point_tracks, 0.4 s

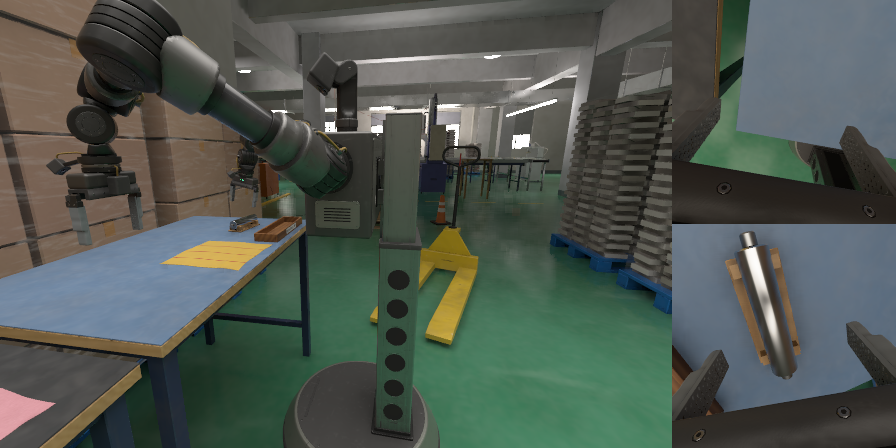R -438 -106 1438, -18 94 29, -93 -26 26, 109. L -462 14 633, 1 97 23, 20 -23 95, 110. Base. Camera 1156, -1 -97 -23
0: (244.6, 175.6, 1.403)
1: (253.9, 204.0, 1.421)
2: (230.6, 197.3, 1.455)
10: (101.7, 171.4, 0.605)
11: (138.0, 222.7, 0.695)
12: (81.3, 238.6, 0.571)
base: (0.000, 0.000, 0.000)

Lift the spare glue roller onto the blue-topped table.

0: (245.6, 193.3, 1.422)
1: (250.9, 219.9, 1.446)
2: (235.6, 215.4, 1.468)
10: (101.7, 171.5, 0.606)
11: (137.9, 222.8, 0.696)
12: (81.3, 238.6, 0.572)
